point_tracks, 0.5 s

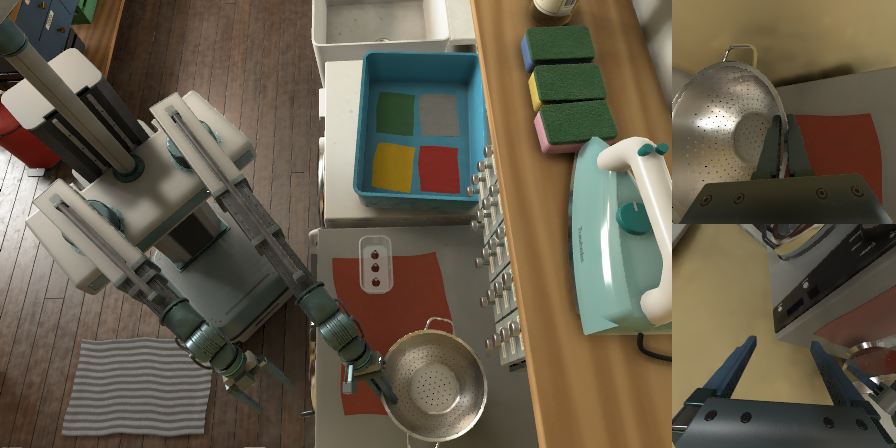R -152 412 1118, 53 67 52, 77 -63 2, 80. L 125 408 1083, 51 76 40, -85 35 41, 8. Camera 1273, -6 -39 -92
0: (240.0, 369.0, 1.056)
1: (255.7, 407.5, 1.117)
2: (288.0, 380.9, 1.120)
10: (363.9, 365.3, 1.035)
11: (383.5, 399.5, 1.089)
12: (394.0, 397.2, 1.078)

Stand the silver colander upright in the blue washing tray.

0: (239.8, 368.9, 1.056)
1: (255.6, 407.5, 1.118)
2: (287.9, 380.9, 1.120)
10: (344.2, 366.1, 1.035)
11: (366.8, 399.9, 1.087)
12: (374.7, 398.2, 1.078)
